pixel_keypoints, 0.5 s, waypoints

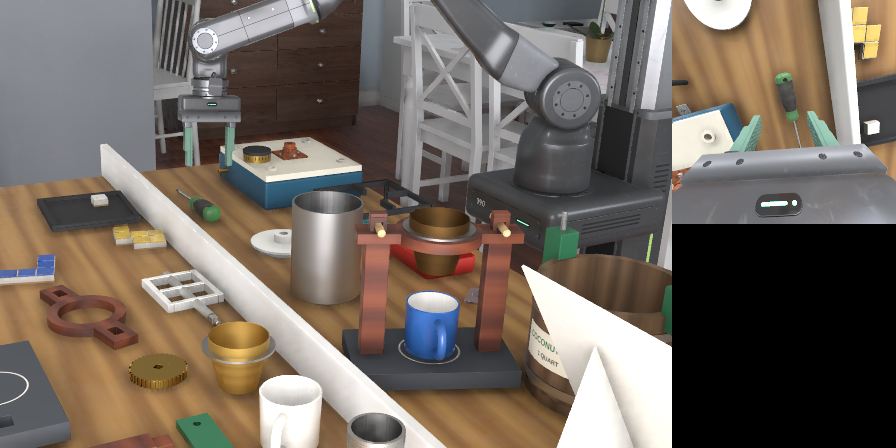R -242 -123 1803, -4 98 20, -94 3 -33, 65. Base. Camera 1403, 4 -94 -34

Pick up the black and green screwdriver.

R362315491386407495347414490 B500500500
